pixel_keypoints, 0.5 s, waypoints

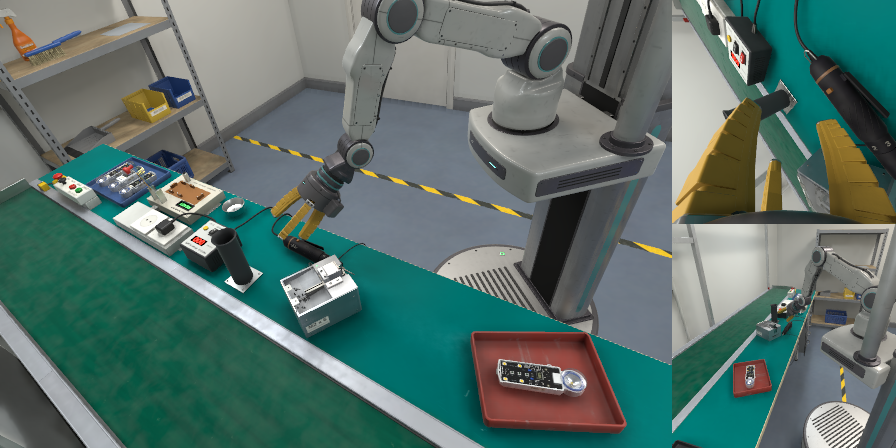R -116 12 898, -64 70 31, 71 38 59, 73. Camera 1452, -16 -74 -66

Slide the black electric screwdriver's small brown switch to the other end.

R482455512435499515464519509
